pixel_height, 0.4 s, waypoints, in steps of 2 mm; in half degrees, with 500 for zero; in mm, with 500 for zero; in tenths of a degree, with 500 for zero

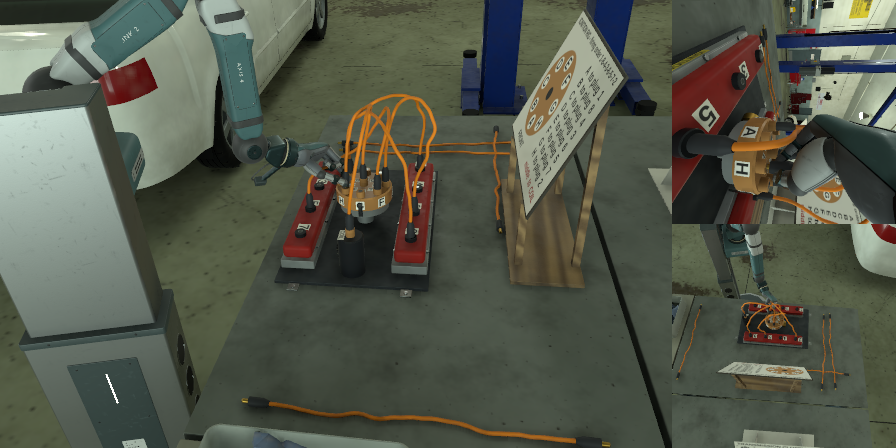R -32 673 1216, 72 66 -23, 45 -18 88, 2, tips 9 35 123, 16 58 126, 7 45 63. Base. Camera 1660, -4 55 84, 100 7 0

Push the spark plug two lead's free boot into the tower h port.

R343178494499500501498t509527489i507467484m500500500
